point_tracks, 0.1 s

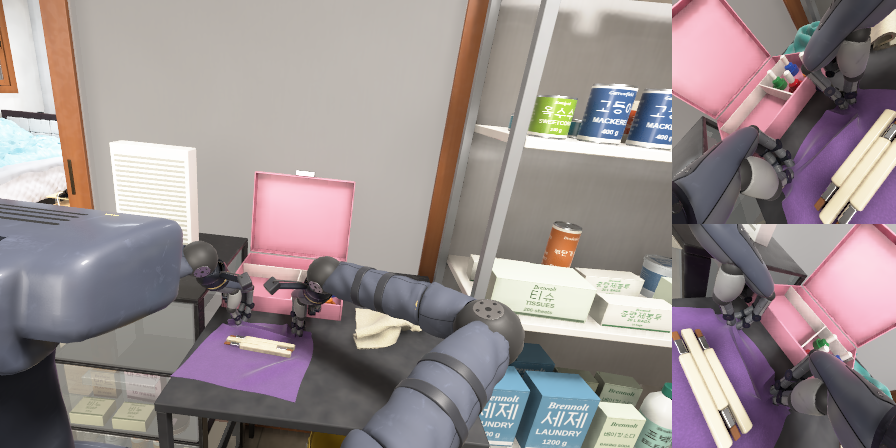R -85 246 877, -9 94 33, -31 -34 89, 0, tips 17 41 126, 27 49 125, 7 50 126, -10 43 56, -22 42 51. L -232 229 895, -9 94 33, -44 26 -86, 0, tips 16 -42 123, 24 -54 124, 4 -50 122, -10 -43 56, -22 -41 51. Base. Camera 545, 9 -94 -33
0: (302.3, 282.4, 0.838)
1: (299.9, 330.1, 0.868)
2: (298.0, 325.1, 0.886)
3: (0.017, 0.041, 0.126)
4: (0.027, 0.049, 0.125)
5: (0.007, 0.050, 0.126)
6: (-0.010, 0.043, 0.056)
7: (-0.022, 0.042, 0.051)
10: (238.4, 273.7, 0.854)
11: (235.6, 320.3, 0.886)
12: (241.1, 316.3, 0.903)
13: (0.016, -0.042, 0.123)
14: (0.024, -0.054, 0.124)
15: (0.004, -0.050, 0.122)
16: (-0.010, -0.043, 0.056)
17: (-0.022, -0.041, 0.051)
base: (0.000, 0.000, 0.000)

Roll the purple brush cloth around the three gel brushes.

0: (302.3, 283.2, 0.839)
1: (299.9, 330.9, 0.869)
2: (298.0, 325.8, 0.887)
3: (0.018, 0.073, 0.112)
4: (0.019, 0.035, 0.119)
5: (0.005, 0.036, 0.117)
7: (-0.021, 0.041, 0.051)
10: (238.6, 274.0, 0.855)
11: (235.6, 320.7, 0.886)
12: (241.1, 316.7, 0.904)
13: (0.018, -0.067, 0.111)
14: (0.020, -0.040, 0.119)
15: (0.005, -0.042, 0.118)
17: (-0.021, -0.041, 0.052)
